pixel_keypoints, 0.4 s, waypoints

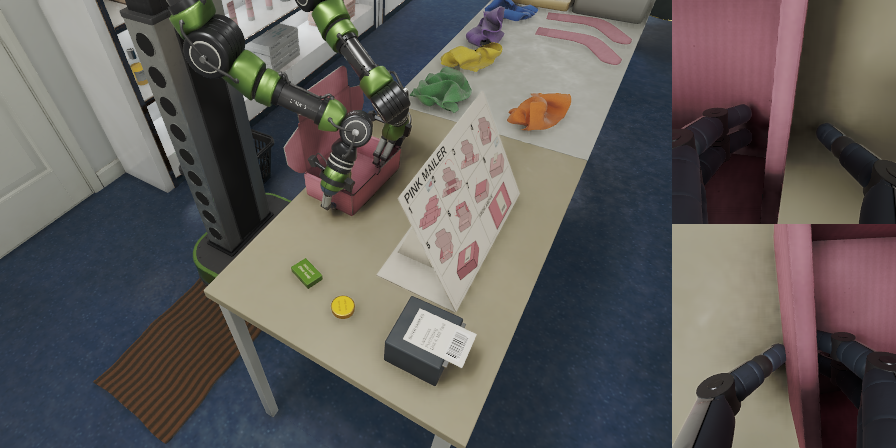R -4 -54 1167, -4 49 87, 59 -69 42, 16, tips 0 -5 146, 12 28 146, -12 29 146. L 149 -188 1286, -10 65 75, 58 -58 58, 56, tips 0 37 145, 12 -36 146, -12 -35 146. Base. Camera 1597, -5 -68 -73

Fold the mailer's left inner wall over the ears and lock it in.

R500427501495472504500463498t500509496i500500500m500500500 L559349500557391500544411501t500500500i500500500m500499502 B500500500
